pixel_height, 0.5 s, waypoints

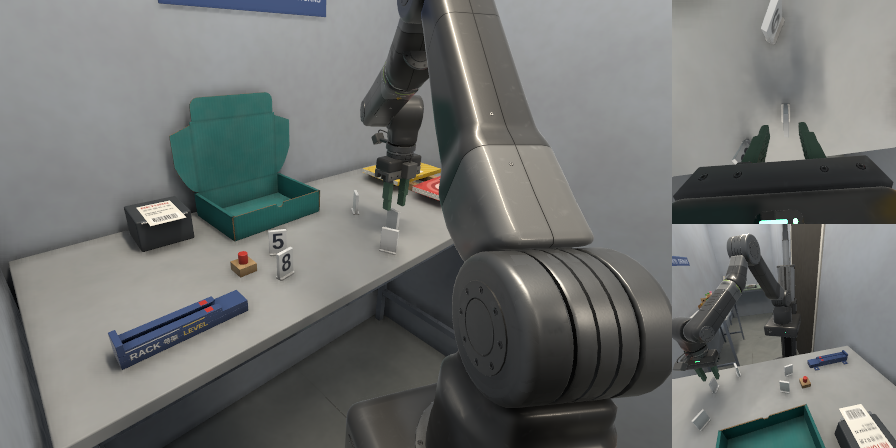R 160 368 869, 0 100 0, 79 0 61, 41. Camera 448, 2 45 89, 100 -4 0

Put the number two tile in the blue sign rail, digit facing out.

R392218033500507500500
